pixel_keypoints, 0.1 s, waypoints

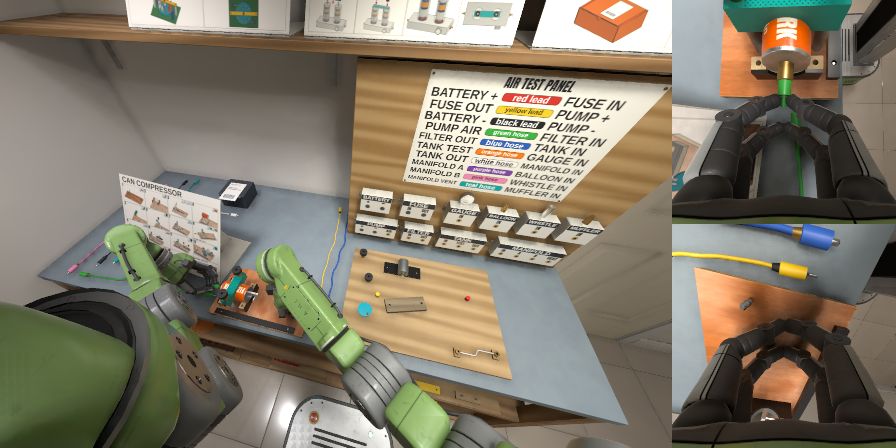R -136 260 727, 0 67 74, 1 74 -67, 0, tips 19 -4 145, 18 7 145, -18 5 145, -18 -6 146. L -413 200 762, 52 61 60, -23 78 -59, 3, tips 19 9 146, 18 -10 147, -18 -6 145, -18 6 145. Base. Camera 747, 0 -67 -74

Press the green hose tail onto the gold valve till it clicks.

R453593491459610503457631480t500477501i500519500m500521500r500481500 L339562501373593505374587498t500501500i500500500m500500500r500500500 B500500500
